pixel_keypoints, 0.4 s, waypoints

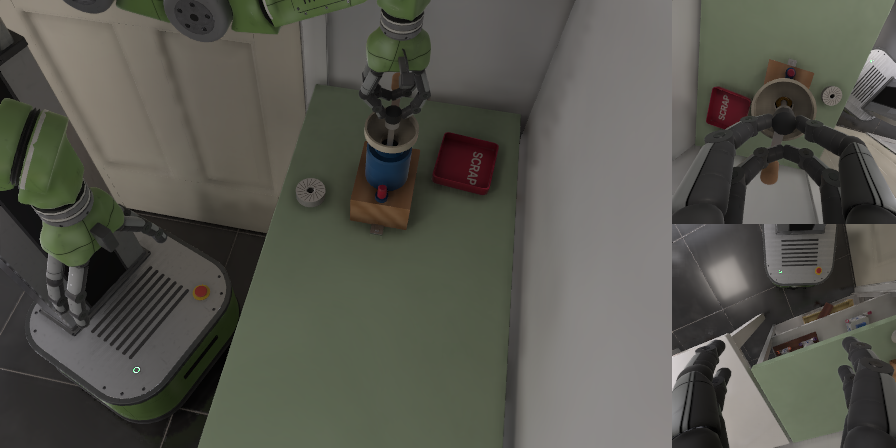R -299 61 772, 1 54 84, 53 -71 45, 126, tips 18 -74 147, 18 74 147, -18 74 147, -18 -74 147. L 91 -196 938, 0 54 84, -100 4 -2, 19, tips 18 17 146, 18 -18 146, -18 -5 141, -18 4 141. Base. Camera 918, 0 -54 -84

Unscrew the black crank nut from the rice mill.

R243493500237630500314508500 L555232497543325494556316501t500489496i500517494m500511495r500489495 B500500500
